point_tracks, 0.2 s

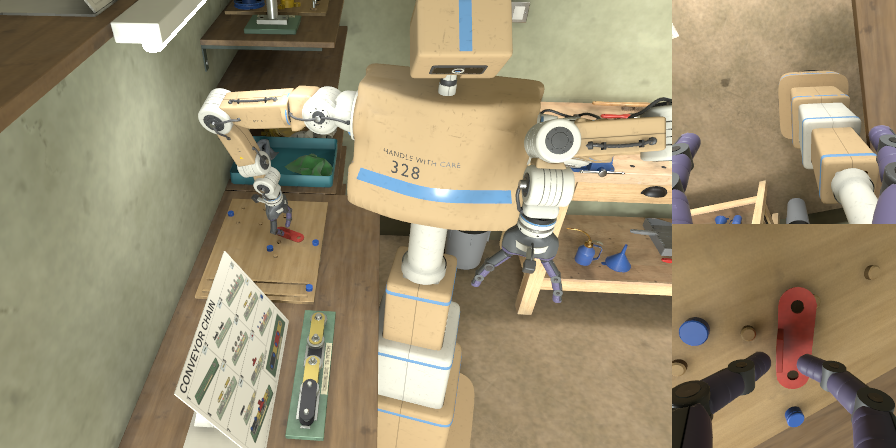R -171 13 1736, 14 60 79, 47 -74 48, 19, tips 0 -18 146, 0 18 146. L 342 122 991, 1 78 63, -96 -17 23, 126, tips 0 75 146, 0 -74 147. Base. Camera 1160, 0 -78 -63
0: (275.0, 204.1, 1.642)
1: (280.3, 231.4, 1.727)
2: (286.4, 222.5, 1.746)
3: (0.000, -0.018, 0.146)
4: (0.000, 0.018, 0.146)
10: (530.0, 239.1, 0.916)
11: (476.2, 279.6, 1.007)
12: (556.2, 295.2, 0.974)
13: (0.000, 0.075, 0.146)
14: (0.000, -0.074, 0.147)
base: (0.000, 0.000, 0.000)

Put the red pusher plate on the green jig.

0: (276.4, 208.5, 1.658)
1: (281.9, 234.5, 1.744)
2: (287.1, 227.0, 1.760)
3: (0.000, -0.013, 0.146)
4: (0.000, 0.014, 0.146)
10: (530.0, 239.1, 0.916)
11: (476.2, 279.6, 1.007)
12: (556.2, 295.1, 0.974)
